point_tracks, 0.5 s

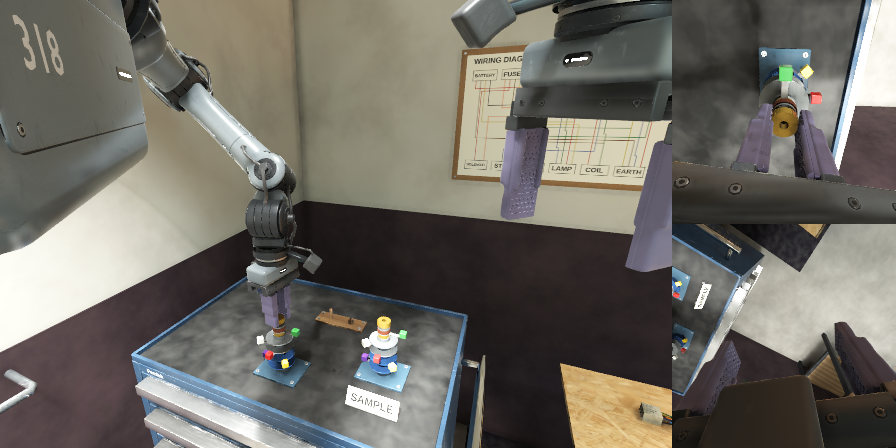R 173 -2 258, 2 94 33, 31 31 -90, 94. L -118 185 717, 3 94 33, -56 29 -78, 24. Base. Camera 542, -3 -94 -33
0: (611.3, 36.6, 0.218)
1: (513.6, 201.3, 0.309)
2: (662.5, 250.3, 0.206)
10: (271.8, 260.6, 0.677)
11: (269.2, 320.1, 0.699)
12: (284.2, 309.4, 0.734)
base: (0.000, 0.000, 0.000)

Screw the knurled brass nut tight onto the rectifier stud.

0: (611.5, 36.6, 0.218)
1: (513.6, 201.4, 0.309)
2: (662.7, 250.5, 0.206)
10: (272.0, 260.6, 0.678)
11: (271.8, 315.0, 0.716)
12: (281.9, 314.3, 0.717)
